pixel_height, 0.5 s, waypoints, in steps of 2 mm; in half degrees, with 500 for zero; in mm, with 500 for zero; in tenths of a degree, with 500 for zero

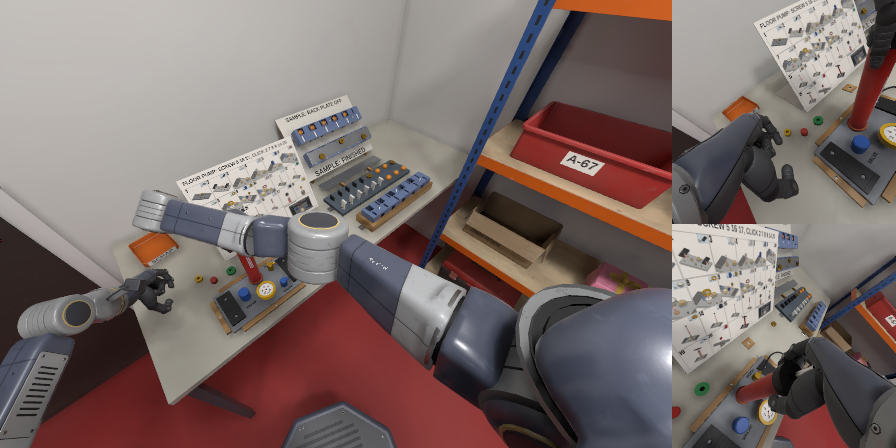R -259 524 416, 0 100 0, 61 0 79, 43, tips 15 17 125, 24 75 126, 6 76 125, -10 40 66, -21 39 59. L -423 605 300, 32 94 11, 34 0 -94, 19, tips 17 -23 106, 17 -71 108, 6 -43 74, -10 -40 66, -21 -39 60. Base. Camera 1498, 0 74 67, 100 0 0

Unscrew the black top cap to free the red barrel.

R238240487500500500474t501519497i499485498m500487498r500500499l500500499 L172294446500500500501t500501500i500499500m500500500r500500499l500500500 B500500500
